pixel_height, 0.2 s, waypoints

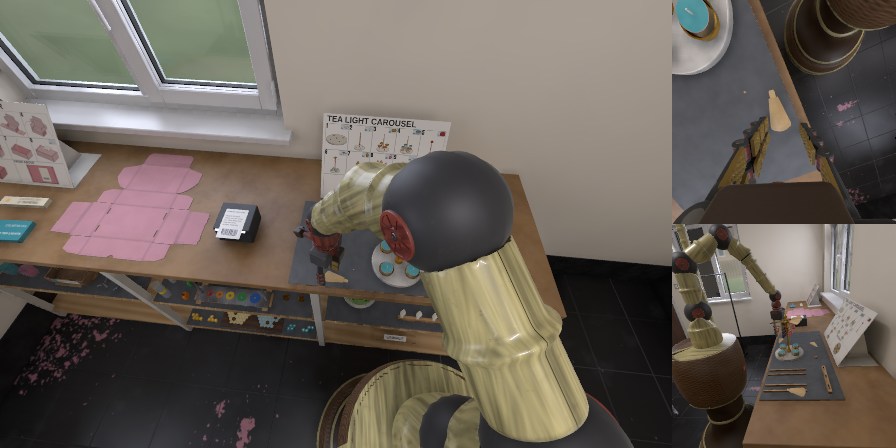R -25 816 388, 0 100 1, -46 0 -89, 49. Base. Camera 865, 0 82 57, 100 0 0

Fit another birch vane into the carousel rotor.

R326271049500500500500 B500500500
